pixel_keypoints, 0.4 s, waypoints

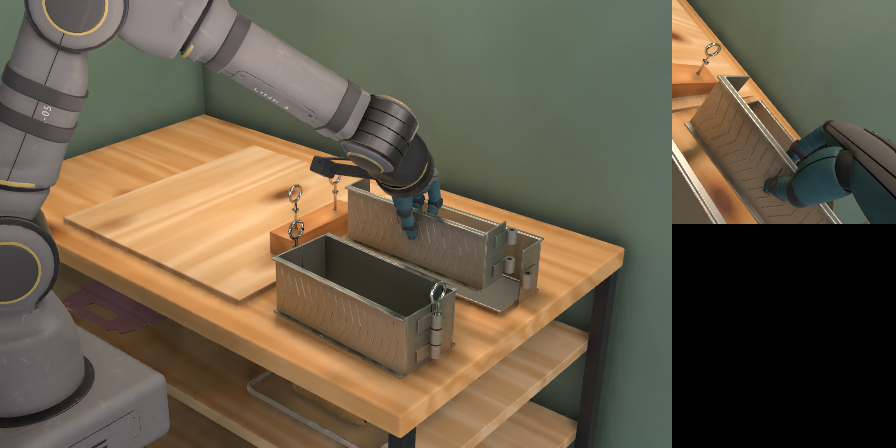R 95 5 1151, 5 82 57, 50 -52 70, 0, tips 15 34 104, 18 45 105, 3 43 103. Base. Camera 600, 0 -90 -43

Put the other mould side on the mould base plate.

R585418517582550516590537516t501512496i499490495m501496498 B500500500
